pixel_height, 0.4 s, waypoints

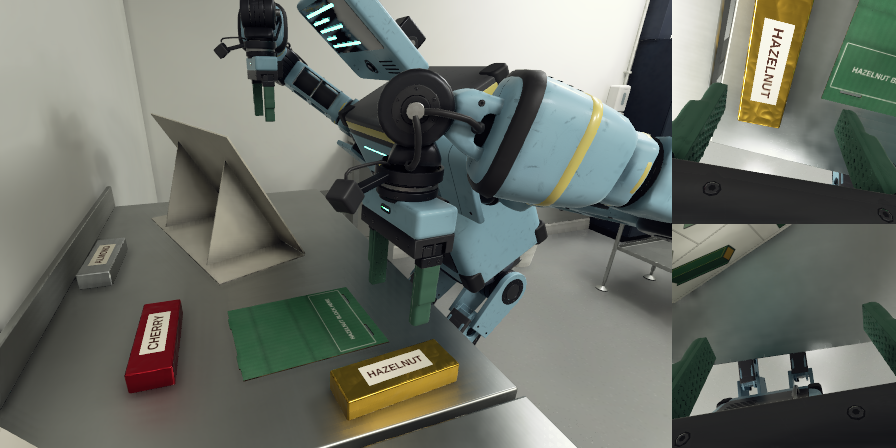R -167 100 924, 0 100 0, -37 0 93, 110. L 74 242 384, -1 100 0, -40 0 92, 81. Base. Camera 371, 0 38 93, 100 -1 0

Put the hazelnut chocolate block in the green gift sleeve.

R263112271 L407322093500499499500 B500500500
